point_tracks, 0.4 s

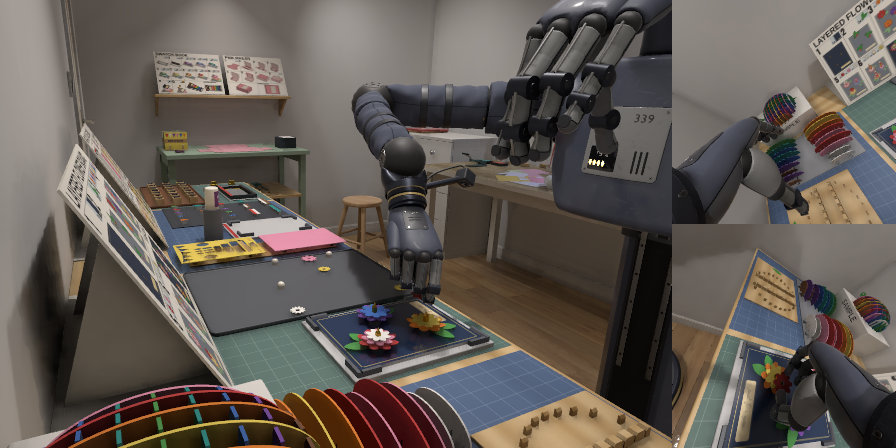R 129 112 700, -1 96 27, 9 27 -96, 13, tips 17 27 107, 17 65 108, 6 44 68, -10 41 61, -21 40 55. L 178 -65 364, -2 96 26, 88 -11 46, 96, tips 15 12 123, 21 -106 124, 4 -106 125, -13 -107 122, -28 -104 102. Base. Camera 345, 2 -96 -26
0: (425.5, 220.7, 0.667)
1: (417.4, 292.8, 0.715)
2: (423.2, 301.9, 0.684)
3: (0.017, 0.027, 0.107)
4: (0.017, 0.065, 0.108)
5: (0.006, 0.044, 0.068)
6: (-0.010, 0.041, 0.061)
7: (-0.021, 0.040, 0.055)
10: (585.3, -28.4, 0.333)
11: (605.7, 138.6, 0.391)
12: (509.2, 142.8, 0.337)
13: (0.015, 0.012, 0.123)
14: (0.021, -0.106, 0.124)
15: (0.004, -0.106, 0.125)
16: (-0.013, -0.107, 0.122)
17: (-0.028, -0.104, 0.102)
base: (0.000, 0.000, 0.000)

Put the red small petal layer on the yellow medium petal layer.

0: (431.0, 230.2, 0.651)
1: (423.1, 305.2, 0.693)
2: (426.7, 311.2, 0.674)
3: (0.017, 0.028, 0.106)
4: (0.018, 0.061, 0.106)
5: (0.006, 0.044, 0.067)
6: (-0.010, 0.042, 0.059)
7: (-0.021, 0.041, 0.054)
10: (584.6, -28.4, 0.333)
11: (605.1, 138.3, 0.392)
12: (508.6, 142.4, 0.338)
